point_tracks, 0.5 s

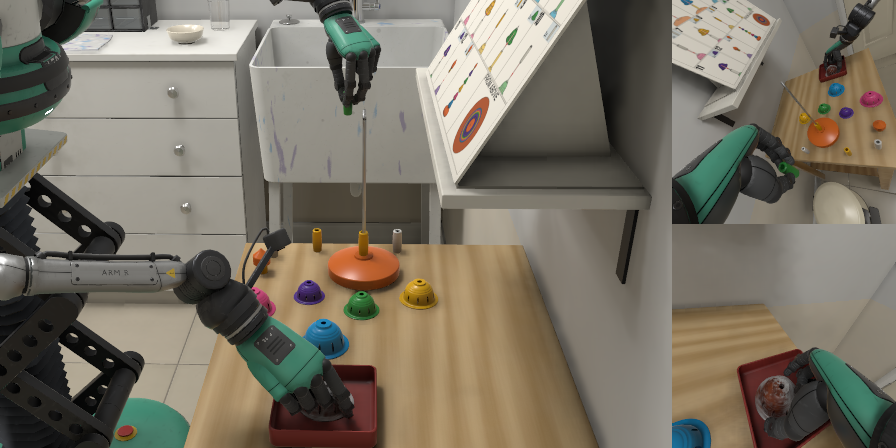R -15 217 972, 33 67 67, 68 32 -66, 45, tips 15 6 124, 15 87 125, 7 44 68, -10 40 59, -21 39 54. L 20 -221 1326, 2 89 45, -53 -37 76, 8, tips 14 -34 124, 24 -56 125, 6 -57 125, -10 -43 56, -22 -42 51. Base. Camera 653, -1 -89 -45
0: (288.4, 340.2, 0.892)
1: (306.7, 382.0, 0.993)
2: (340.7, 405.8, 0.950)
3: (0.015, 0.006, 0.124)
4: (0.015, 0.087, 0.125)
5: (0.007, 0.044, 0.068)
6: (-0.010, 0.040, 0.059)
7: (-0.021, 0.039, 0.054)
10: (345.6, 26.1, 1.272)
11: (342.3, 93.8, 1.337)
12: (351.0, 97.7, 1.316)
13: (0.014, -0.034, 0.124)
14: (0.024, -0.056, 0.125)
15: (0.006, -0.057, 0.125)
16: (-0.010, -0.043, 0.056)
17: (-0.022, -0.042, 0.051)
base: (0.000, 0.000, 0.000)

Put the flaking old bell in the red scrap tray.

0: (287.4, 316.2, 0.877)
1: (305.8, 361.0, 0.978)
2: (341.0, 384.6, 0.935)
4: (0.015, 0.088, 0.125)
5: (0.007, 0.044, 0.074)
6: (-0.010, 0.040, 0.065)
7: (-0.022, 0.040, 0.058)
10: (345.7, 26.0, 1.273)
11: (343.5, 94.3, 1.334)
12: (349.8, 97.1, 1.319)
13: (0.016, -0.042, 0.121)
14: (0.023, -0.051, 0.124)
15: (0.006, -0.054, 0.123)
16: (-0.011, -0.043, 0.056)
17: (-0.022, -0.041, 0.051)
